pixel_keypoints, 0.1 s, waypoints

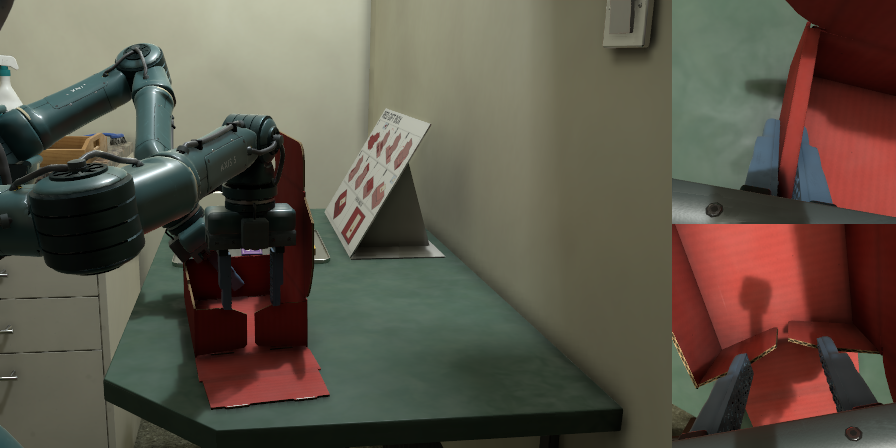R -112 96 935, -2 97 24, 96 -5 28, 53. L -165 91 1148, 55 77 34, 27 22 -94, 9. Base. Camera 1185, 1 -97 -23

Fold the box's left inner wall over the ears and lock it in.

R415486502385621500443615501 L355517508400604511398597507 B500500500
